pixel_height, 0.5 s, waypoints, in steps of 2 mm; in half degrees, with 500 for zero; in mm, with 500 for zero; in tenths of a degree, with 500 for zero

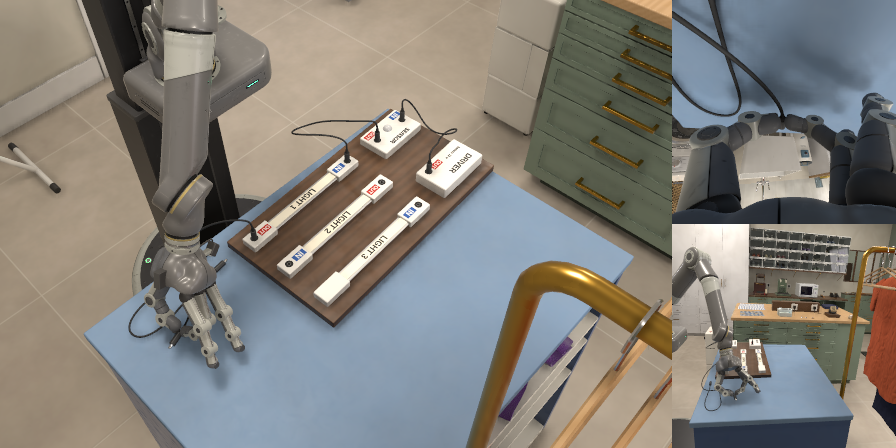R -324 1091 640, -13 88 -45, 87 -11 -48, 4, tips 0 -16 158, 30 108 170, 0 11 161, -30 97 175. Base. Camera 1988, -3 77 63, 100 3 0

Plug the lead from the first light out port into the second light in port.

R190297489542511476496t500520486i500495503m500468474r500496502 B500500500
